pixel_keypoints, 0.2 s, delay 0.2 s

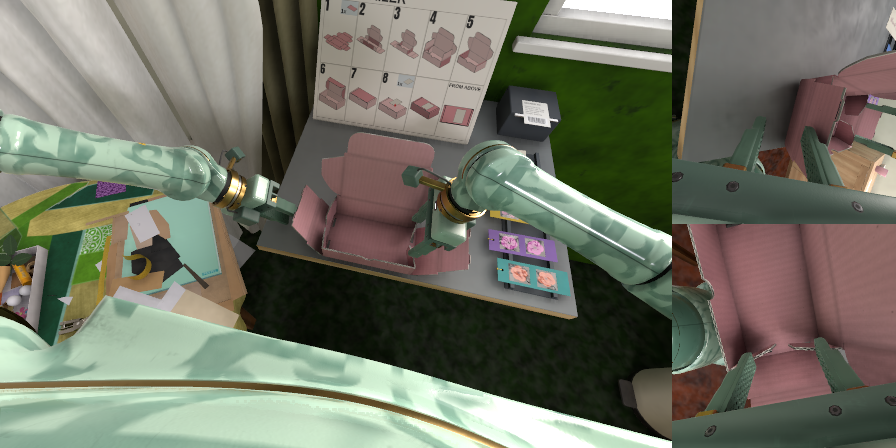R 158 21 571, -24 41 88, 21 -86 46, 66. L -92 -16 598, 68 31 67, 73 -19 -65, 40. Base. Camera 1374, 0 -49 -87

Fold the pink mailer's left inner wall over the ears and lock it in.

R615476523578539527581499508 L420455482484481474461493488 B500500500
